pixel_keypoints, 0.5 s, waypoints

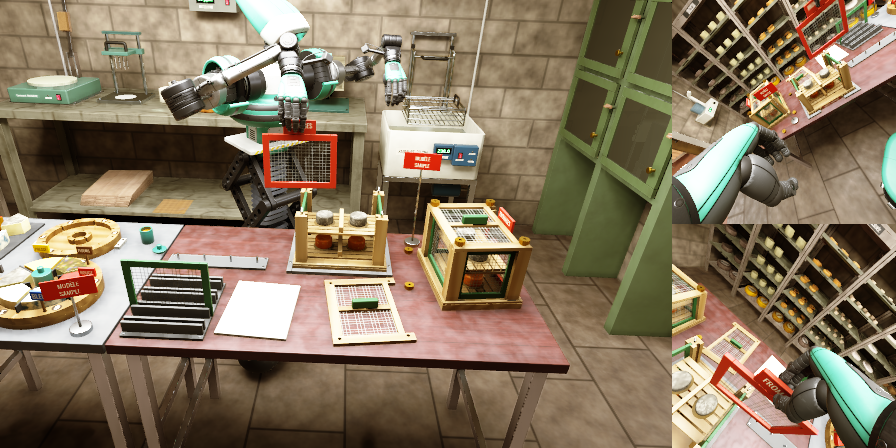R -100 -265 1240, -2 90 44, 15 44 -89, 3, tips 15 35 124, 21 54 126, 4 53 125, -13 50 122, -27 50 109. L 197 -461 1696, -4 88 47, -11 -47 87, 32, tips 15 -24 124, 21 -70 125, 4 -70 125, -13 -71 122, -28 -73 109. Base. Camera 766, 3 -88 -47

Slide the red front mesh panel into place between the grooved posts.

R499286559497349555498351562t500514495i499491496m500498499r500498499l500500500 L554265500t500501500i500499500m500500500r500500500l500501500 B500500500
